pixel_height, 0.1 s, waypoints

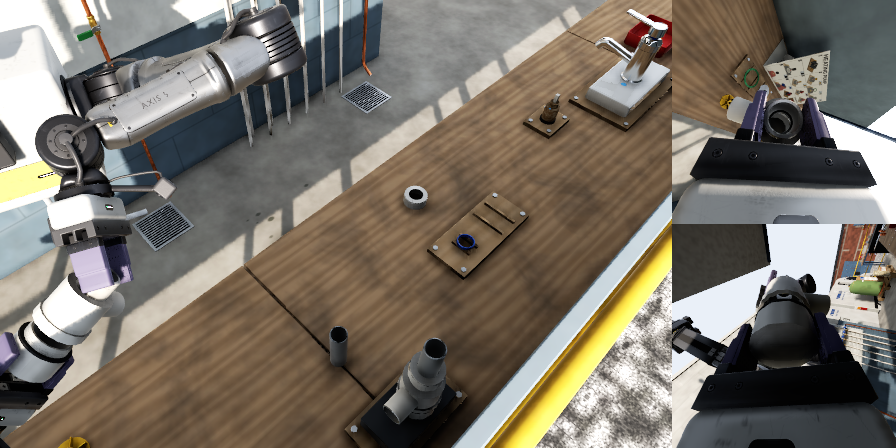R -390 613 253, 67 -47 57, 41 88 24, 67. L -295 552 329, 27 57 -78, -5 -80 -60, 42. Base. Camera 901, 0 80 60, 100 0 0

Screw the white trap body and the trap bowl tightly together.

R035353288500500500490 L105278349500500500490 B500500500
